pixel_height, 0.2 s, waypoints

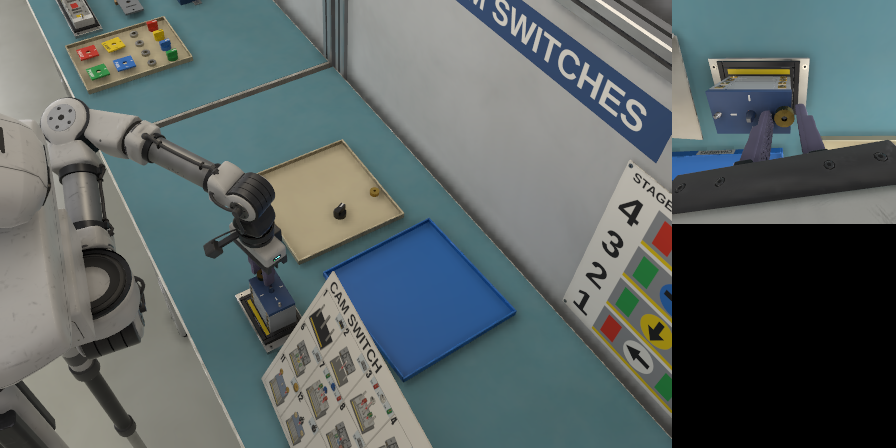R -147 1054 742, 0 100 0, -68 0 74, 28. Base. Camera 1153, 0 77 63, 100 0 0

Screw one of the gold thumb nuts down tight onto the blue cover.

R261273097501396499500 B501499500
